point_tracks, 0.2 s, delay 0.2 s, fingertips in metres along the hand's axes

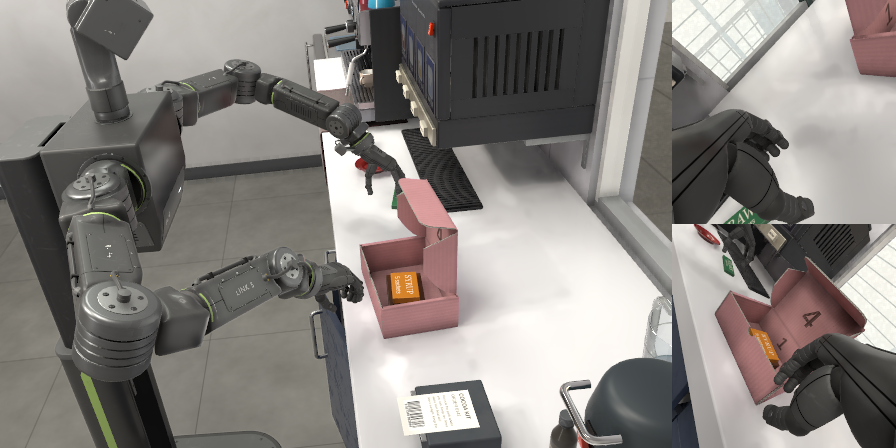R 6 140 1159, 26 72 64, 68 -61 41, 22, tips 13 22 104, 18 57 105, 3 57 105, -10 58 102, -23 59 92. L 119 -81 1585, 5 90 44, -97 -6 24, 55, tips 13 -6 104, 18 -74 106, 3 -73 105, -11 -74 102, -23 -75 92. Base. Camera 1725, -8 -85 -51
0: (319.9, 254.4, 1.082)
1: (330.3, 307.5, 1.150)
2: (345.8, 292.3, 1.168)
3 thumb: (0.013, 0.022, 0.104)
4 index: (0.018, 0.057, 0.105)
5 middle: (0.003, 0.057, 0.105)
6 ring: (-0.010, 0.058, 0.102)
7 little: (-0.023, 0.059, 0.092)
10: (381.8, 144.6, 1.532)
11: (368.0, 189.7, 1.594)
12: (397.6, 191.2, 1.576)
13 thumb: (0.013, -0.006, 0.104)
14 index: (0.018, -0.074, 0.106)
15 middle: (0.003, -0.073, 0.105)
16 ring: (-0.011, -0.074, 0.102)
17 little: (-0.023, -0.075, 0.092)
base: (0.000, 0.000, 0.000)

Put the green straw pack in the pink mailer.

0: (319.9, 254.5, 1.082)
1: (330.3, 307.5, 1.150)
2: (345.9, 292.4, 1.168)
4 index: (0.018, 0.056, 0.105)
5 middle: (0.003, 0.056, 0.105)
6 ring: (-0.010, 0.057, 0.102)
7 little: (-0.023, 0.058, 0.092)
10: (394.7, 134.8, 1.621)
11: (381.9, 177.0, 1.688)
12: (410.2, 177.3, 1.674)
14 index: (0.018, -0.073, 0.106)
16 ring: (-0.011, -0.073, 0.102)
